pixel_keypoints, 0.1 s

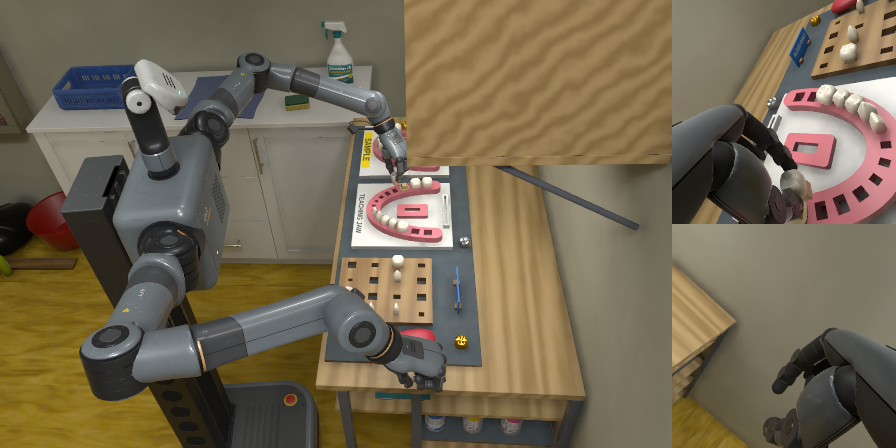R 148 273 1061, 9 73 68, 100 -7 -6, 13, tips 17 26 123, 25 66 125, 6 44 75, -13 40 67. L 181 -148 1811, 11 72 68, -62 -48 61, 10, tips 16 -26 123, 25 -61 125, 6 -45 64, -14 -42 56. Camera 1270, -9 -72 -69

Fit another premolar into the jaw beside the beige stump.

R583671500573733500594731500t500499500i500500500m500499500r500500500 L556381513556426511560431514t502490498i499511496m500500500r500500500
